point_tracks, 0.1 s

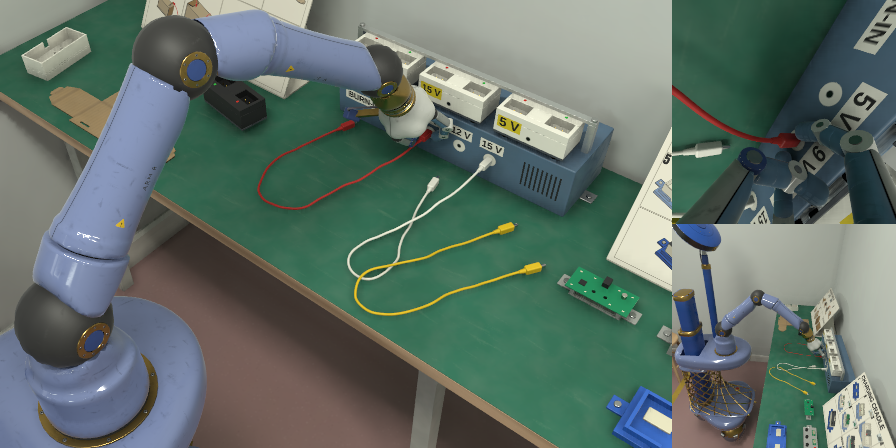R 151 -151 1292, 37 27 89, 52 -85 4, 31, tips 0 28 102, 19 10 145, -19 10 144. Base. Camera 877, -1 -70 -72
0: (402.4, 107.2, 1.185)
1: (414.6, 147.8, 1.291)
2: (430.0, 122.7, 1.292)
3: (0.000, 0.028, 0.102)
4: (0.019, 0.010, 0.145)
5: (-0.019, 0.010, 0.144)
base: (0.000, 0.000, 0.000)

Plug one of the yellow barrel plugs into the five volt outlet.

0: (402.4, 107.2, 1.185)
1: (414.7, 147.7, 1.291)
2: (430.0, 122.8, 1.293)
4: (0.019, 0.010, 0.147)
5: (-0.018, 0.010, 0.146)
